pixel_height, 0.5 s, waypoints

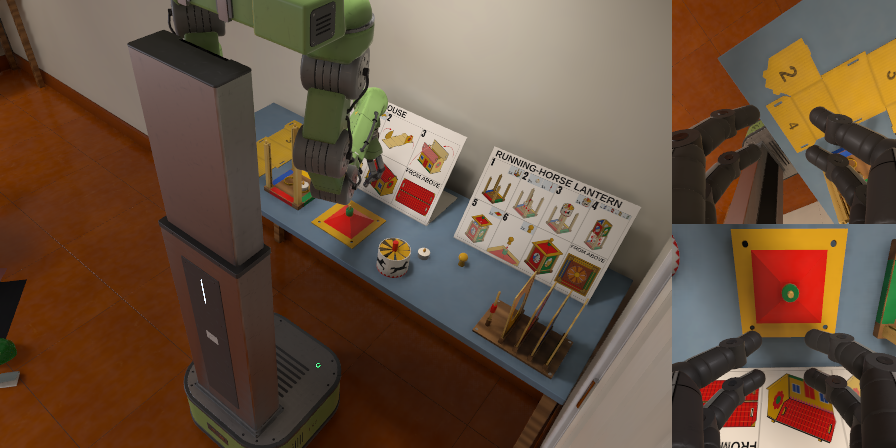R 121 995 1296, 0 100 1, -77 -1 64, 33, tips 18 -25 146, 18 25 146, -18 25 146, -18 -25 146. L -374 878 1616, 0 100 0, 95 0 32, 39, tips 18 28 146, 18 -27 147, -18 -27 147, -18 27 147. Base. Camera 1160, 3 68 74, 100 -4 0

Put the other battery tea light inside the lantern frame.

R413217110500500499499t500500500i500500500m500500500r500500500 L210082282500500500501t500500500i500500500m500500500r500500500 B500500500
